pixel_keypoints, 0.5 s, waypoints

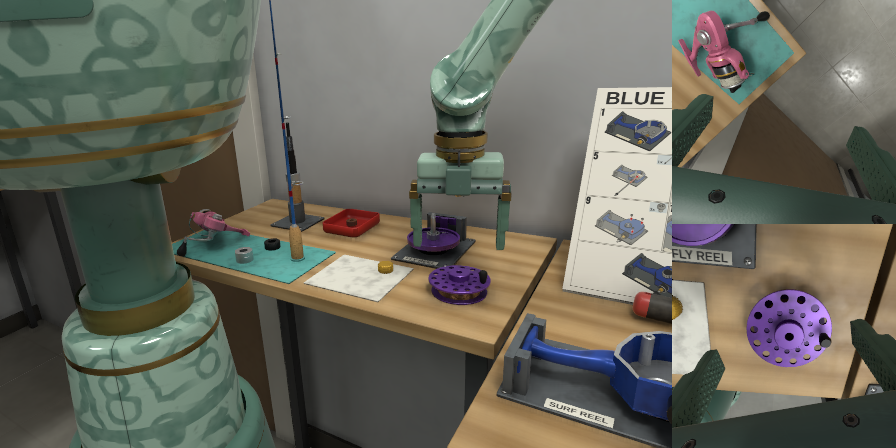R 175 21 708, 6 94 34, 96 3 -27, 104. L -348 -149 915, 7 94 34, -100 7 1, 110. Base. Camera 355, -7 -94 -34

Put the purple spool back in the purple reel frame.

R624405487578526488668533487 L299280500 B500500500
